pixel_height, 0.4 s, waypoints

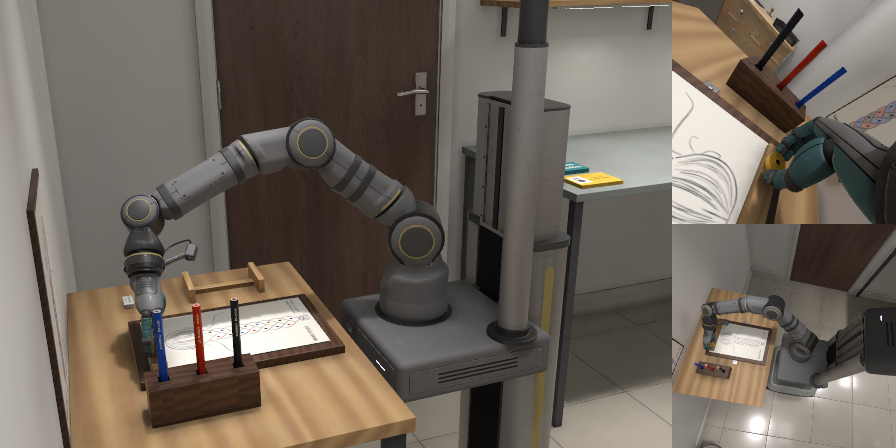R -299 565 1063, 1 100 -6, 17 -6 -98, 24, tips 13 21 105, 18 58 105, 3 57 105. Base. Camera 613, 0 32 95, 100 1 0

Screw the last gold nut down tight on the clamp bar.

R156345046500500500479t504537483i499476491m501486495
